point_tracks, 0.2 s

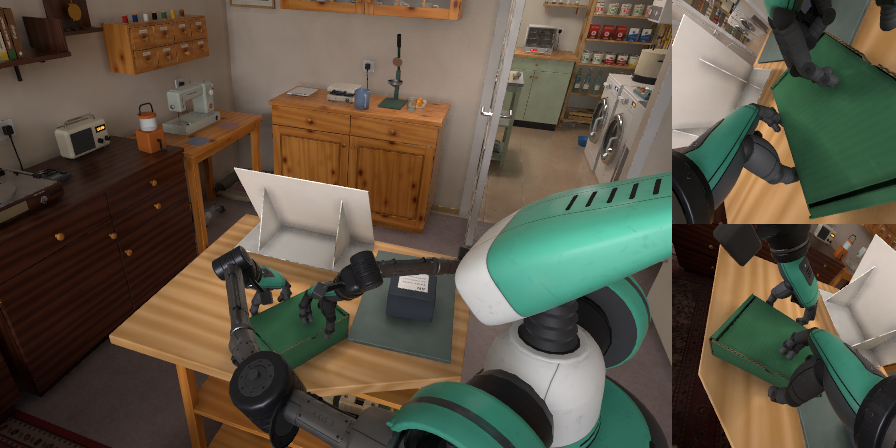R -43 232 1012, -13 91 40, -65 -38 66, 54, tips 15 12 124, 24 82 125, 6 79 125, -10 40 66, -22 39 60. L -166 206 1104, -17 77 61, -72 32 -61, 69, tips 15 -5 124, 24 -89 126, 6 -89 126, -10 -40 66, -21 -39 59. Base. Camera 791, 3 -87 -49
0: (321.9, 279.7, 0.965)
1: (326.2, 333.8, 0.988)
2: (306.1, 316.6, 1.037)
3: (0.015, 0.012, 0.124)
4: (0.024, 0.082, 0.125)
5: (0.006, 0.079, 0.125)
6: (-0.010, 0.040, 0.066)
7: (-0.022, 0.039, 0.060)
10: (272.4, 272.1, 1.030)
11: (253.1, 314.1, 1.076)
12: (282.5, 298.3, 1.131)
13: (0.015, -0.005, 0.124)
14: (0.024, -0.089, 0.126)
15: (0.006, -0.089, 0.126)
16: (-0.010, -0.040, 0.066)
17: (-0.021, -0.039, 0.059)
base: (0.000, 0.000, 0.000)

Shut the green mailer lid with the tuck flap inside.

0: (322.5, 280.6, 0.966)
1: (326.7, 334.7, 0.989)
2: (306.6, 317.4, 1.038)
5: (0.006, 0.081, 0.125)
6: (-0.011, 0.040, 0.066)
7: (-0.021, 0.039, 0.059)
10: (274.1, 272.5, 1.031)
11: (254.2, 314.5, 1.076)
12: (284.2, 298.8, 1.132)
14: (0.027, -0.093, 0.125)
